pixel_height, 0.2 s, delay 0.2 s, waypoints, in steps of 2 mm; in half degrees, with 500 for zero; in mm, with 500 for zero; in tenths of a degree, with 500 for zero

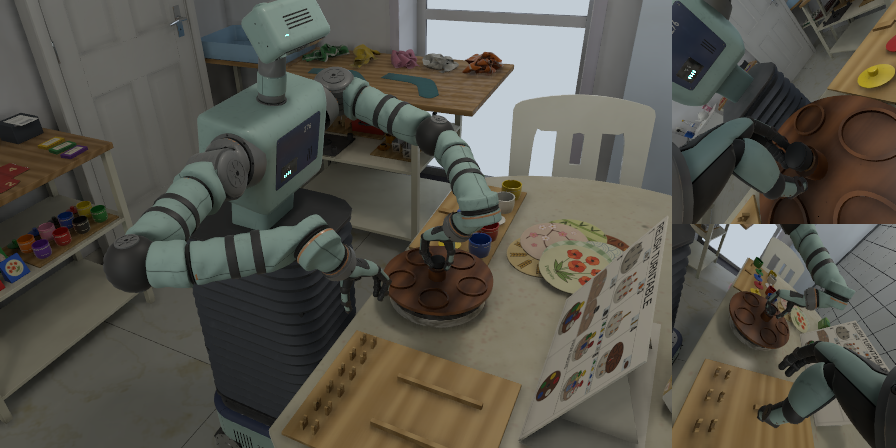R 3 696 836, 0 100 0, 86 0 51, 52, tips 13 7 105, 20 72 105, 5 72 105. L 169 778 1052, -2 100 0, 80 2 -61, 27, tips 13 -12 104, 19 -59 106, 5 -44 105. Base. Camera 1637, -4 53 85, 100 7 0

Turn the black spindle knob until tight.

R363299471500500500499t500500500i501501500m500500500 L434261429500499499473t503465490i498523493m499514492 B500500500
